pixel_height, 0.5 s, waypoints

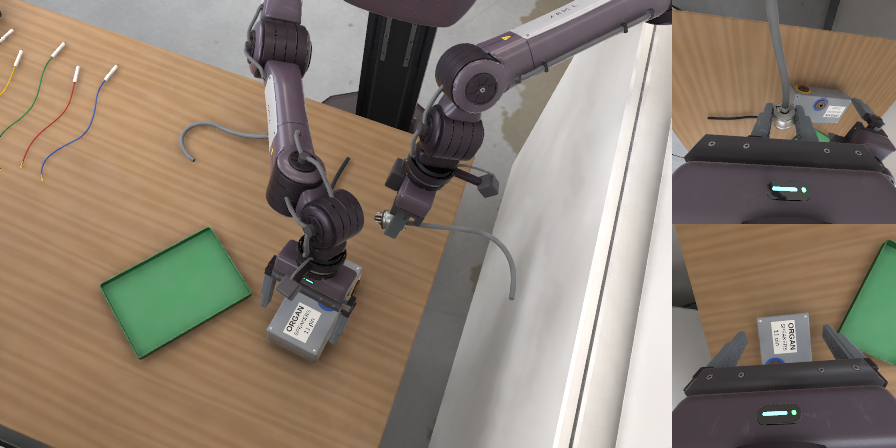R -3 957 314, -19 92 -35, -89 -1 46, 110. L 142 897 452, -22 96 -14, -33 -21 -92, 31. Camera 1053, 5 90 44, 100 -5 0

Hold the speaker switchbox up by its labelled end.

R299320070500499499500 L395220156500500500470
